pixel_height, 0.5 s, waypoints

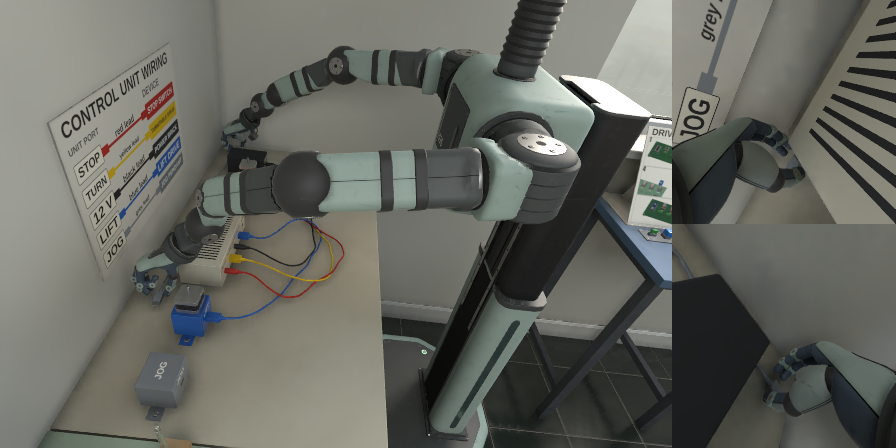R -258 642 1176, 2 98 20, -98 -2 18, 24, tips 12 21 104, 20 57 105, 5 58 105, -8 34 56. L -291 640 555, -6 98 -19, 99 4 -9, 25, tips 12 -21 104, 20 -58 105, 5 -58 105, -8 -34 56. Base. Camera 660, 7 61 79, 99 -11 0

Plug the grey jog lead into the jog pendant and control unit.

R235150011500500500501t500500500i500500500m500500500r500500500 L158292011500499500499t501500500i500500500m500500501r500500500 B500500500
